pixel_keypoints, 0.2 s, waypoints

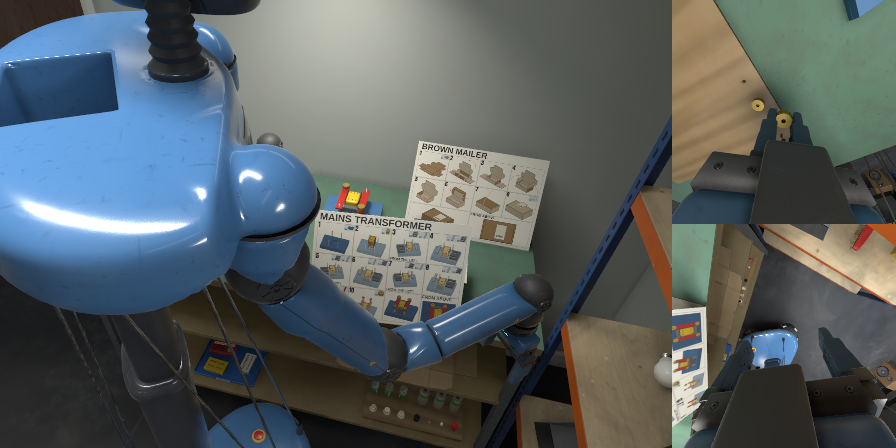R 372 303 1064, -4 76 65, 38 62 -69, 94. L -208 -66 1567, -3 77 64, 55 55 -63, 22. Base. Camera 1936, 4 -76 -65

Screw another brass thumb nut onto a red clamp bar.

R679650500 L445416501449464506444460495 B500500500
